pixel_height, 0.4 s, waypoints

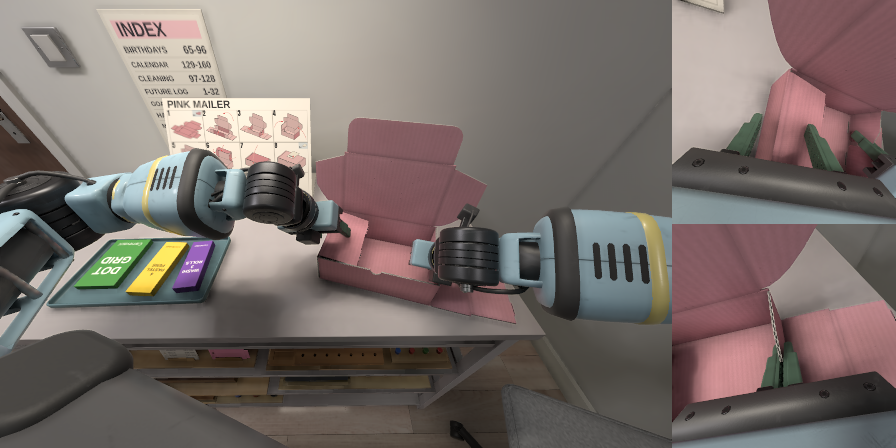R 212 396 317, 18 78 60, 96 0 -28, 2. L -9 350 359, 41 80 45, 91 -31 -27, 60. Base. Camera 427, 0 67 74, 100 0 0

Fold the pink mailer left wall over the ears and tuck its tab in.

R428262023500500499498 L338241050509500530498 B500500500
